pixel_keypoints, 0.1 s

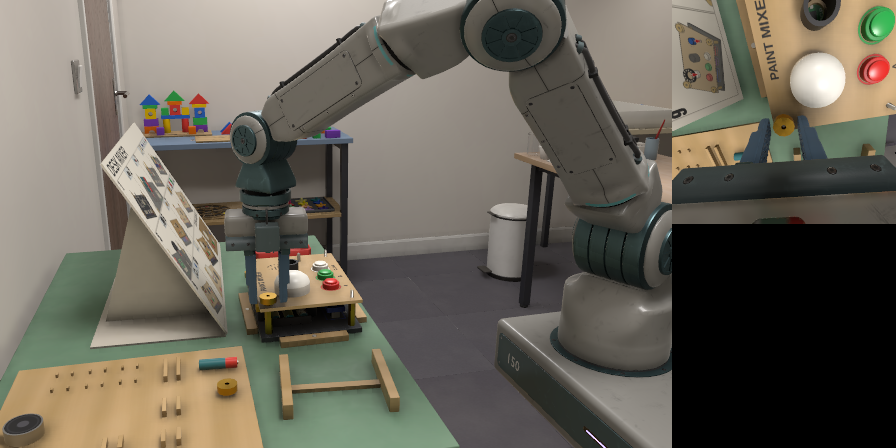R -97 99 886, -1 96 29, 99 -4 14, 31. Base. Camera 423, 0 -96 -29

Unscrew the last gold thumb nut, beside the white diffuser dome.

R429481500416598515448606485 B500500500
